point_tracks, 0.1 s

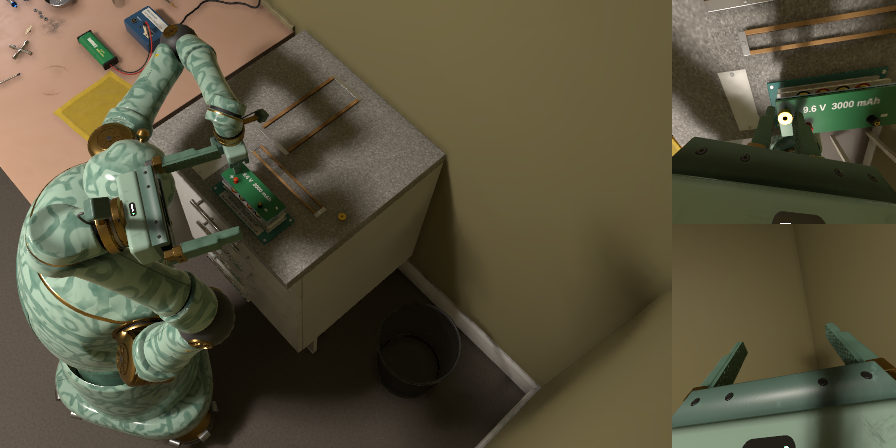R -145 -39 867, 95 -29 7, 29 87 -40, 110. L -243 -146 1658, -4 45 89, 37 83 -41, 26. Base. Camera 1508, 4 -45 -89
0: (127.5, 219.6, 0.859)
1: (208.9, 149.8, 0.894)
2: (232.1, 237.3, 0.841)
10: (229.3, 134.5, 1.551)
11: (237.3, 170.2, 1.648)
12: (231.4, 155.1, 1.667)
base: (0.000, 0.000, 0.000)

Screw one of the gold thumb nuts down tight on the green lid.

0: (127.5, 219.7, 0.859)
1: (209.0, 149.9, 0.894)
2: (232.1, 237.4, 0.841)
10: (229.3, 134.5, 1.551)
11: (241.3, 167.8, 1.653)
12: (227.4, 157.3, 1.664)
